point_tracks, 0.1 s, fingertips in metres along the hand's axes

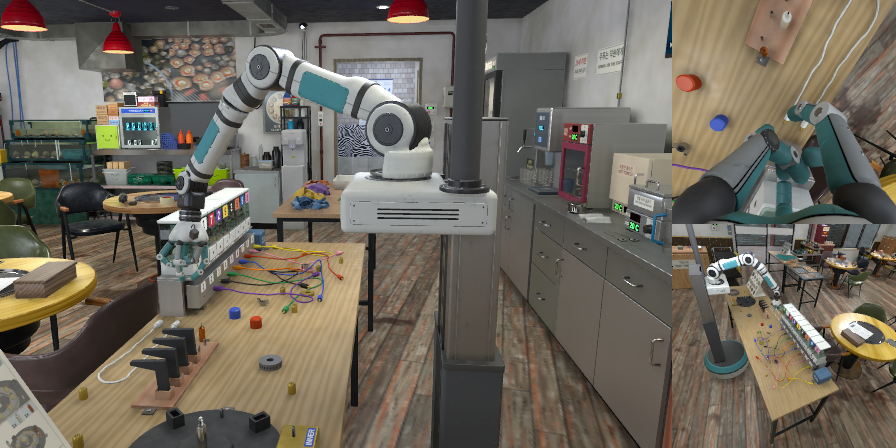R -411 141 1433, -6 100 -1, -86 -5 52, 39, tips 0 28 100, 20 -6 147, 16 22 108, -16 22 109, -20 -6 146. Base. Camera 1418, -1 -98 -21
0: (188.3, 230.8, 1.434)
1: (193.5, 275.4, 1.418)
2: (178.3, 273.3, 1.449)
3 thumb: (0.000, 0.028, 0.100)
4 index: (0.020, -0.006, 0.147)
5 middle: (0.016, 0.022, 0.108)
6 ring: (-0.016, 0.022, 0.109)
7 little: (-0.020, -0.006, 0.146)
base: (0.000, 0.000, 0.000)

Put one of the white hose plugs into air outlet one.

0: (182.3, 232.3, 1.423)
1: (190.8, 276.7, 1.421)
2: (173.7, 274.8, 1.444)
4 index: (0.020, -0.007, 0.147)
7 little: (-0.020, -0.005, 0.146)
